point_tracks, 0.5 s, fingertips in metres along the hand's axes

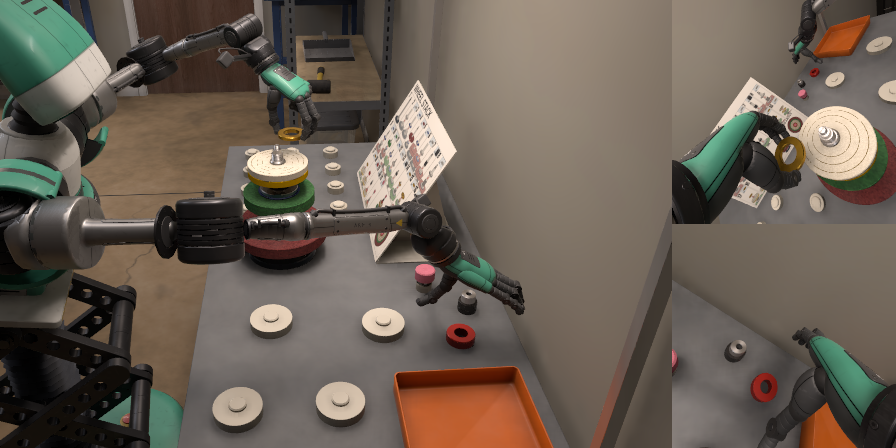R 235 149 1113, -1 85 53, 100 0 1, 96, tips 15 -37 106, 21 129 107, 4 130 108, -12 131 105, -31 125 83. L -93 -197 1311, 3 84 54, -91 -20 37, 51, tips 16 -13 125, 24 -79 125, 6 -78 126, -10 -43 56, -22 -41 51. Base. Camera 1574, 0 -85 -53
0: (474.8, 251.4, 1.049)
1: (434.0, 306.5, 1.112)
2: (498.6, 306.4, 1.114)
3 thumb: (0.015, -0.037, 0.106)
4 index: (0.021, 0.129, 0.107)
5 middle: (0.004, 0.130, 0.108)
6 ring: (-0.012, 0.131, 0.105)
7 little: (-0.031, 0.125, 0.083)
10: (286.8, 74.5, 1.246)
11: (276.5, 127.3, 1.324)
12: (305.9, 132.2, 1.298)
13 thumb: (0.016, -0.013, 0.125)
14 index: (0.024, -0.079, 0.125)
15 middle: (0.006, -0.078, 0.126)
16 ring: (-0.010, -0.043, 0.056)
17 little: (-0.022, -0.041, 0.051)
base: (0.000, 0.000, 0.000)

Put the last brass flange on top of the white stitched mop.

0: (474.8, 251.3, 1.049)
1: (434.0, 306.4, 1.112)
2: (498.7, 306.3, 1.113)
10: (270.1, 75.5, 1.183)
11: (263.3, 131.5, 1.258)
12: (287.3, 135.7, 1.237)
13 thumb: (0.018, -0.037, 0.120)
14 index: (0.023, -0.066, 0.123)
15 middle: (0.006, -0.066, 0.123)
17 little: (-0.021, -0.042, 0.050)
